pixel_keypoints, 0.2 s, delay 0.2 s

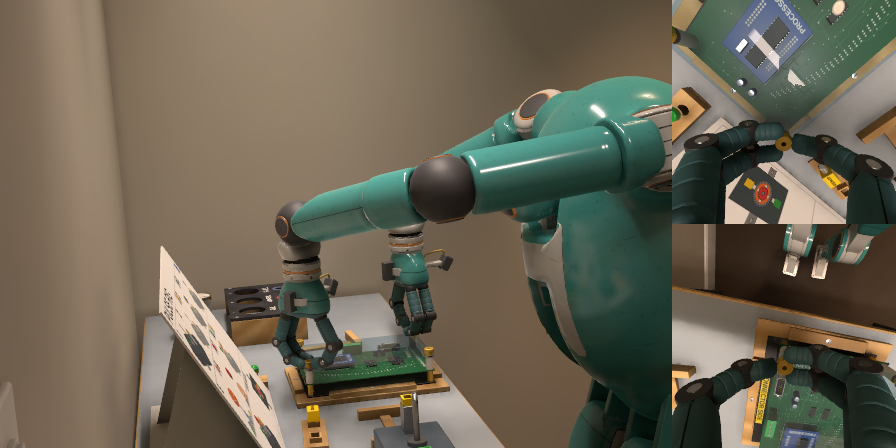R 131 189 1897, 7 98 18, 39 14 -91, 6, tips 0 -14 129, 12 8 130, -12 9 131. L -42 229 1748, 7 98 19, 79 6 -62, 6, tips 0 15 130, 12 -8 130, -12 -8 130. Base. Camera 600, -7 -98 -18

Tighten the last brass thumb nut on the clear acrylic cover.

R570560500565658500584662500t500492500i500511500m500510500 L467603500485711503460712497t500507499i500490499m500489499
